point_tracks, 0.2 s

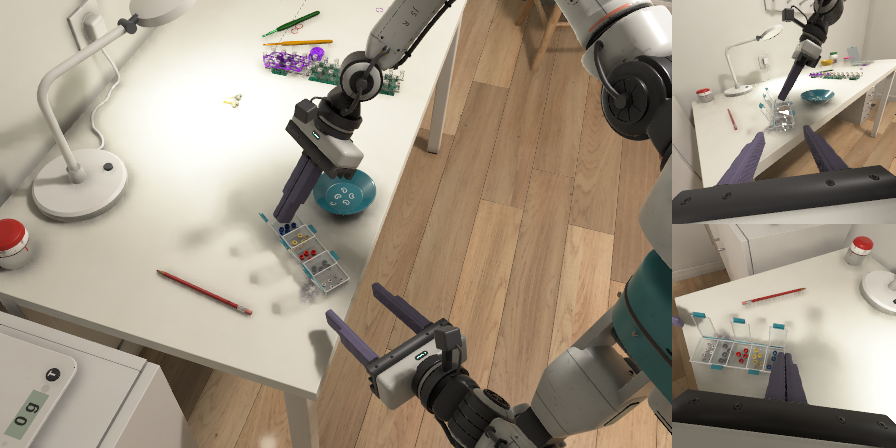R -85 -17 1045, -47 77 44, -57 -64 52, 0. L 31 120 935, -54 -43 73, 83 -44 35, 71. Camera 1578, 0 -62 -78
0: (316.8, 152.5, 0.992)
1: (286.5, 216.4, 1.039)
2: (279.9, 208.5, 1.050)
10: (407.0, 352.9, 0.848)
11: (381.1, 290.5, 0.951)
12: (330.2, 321.0, 0.919)

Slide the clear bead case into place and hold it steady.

0: (316.8, 155.1, 0.994)
1: (286.6, 218.8, 1.042)
2: (280.2, 211.0, 1.052)
10: (405.7, 352.2, 0.851)
11: (379.8, 290.1, 0.954)
12: (329.1, 320.5, 0.922)
